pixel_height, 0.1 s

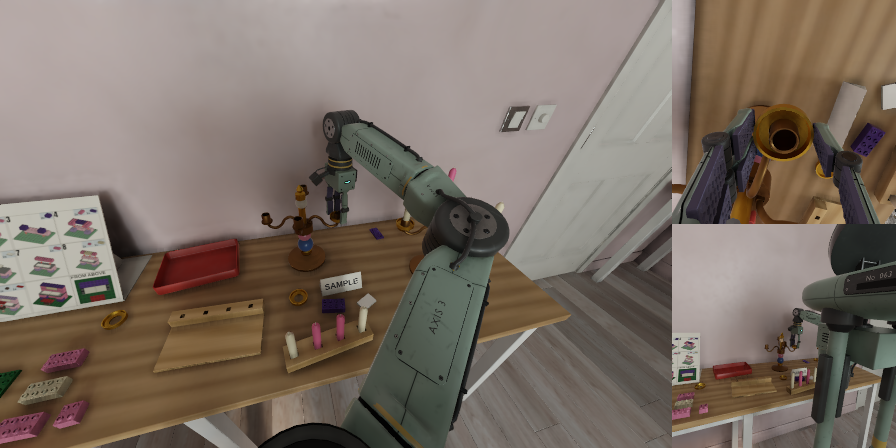R 7 375 563, -3 100 0, 47 1 -88, 50. Base. Camera 561, 0 59 80, 100 0 0

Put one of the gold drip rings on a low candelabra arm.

R337213183500500500491 B500500500
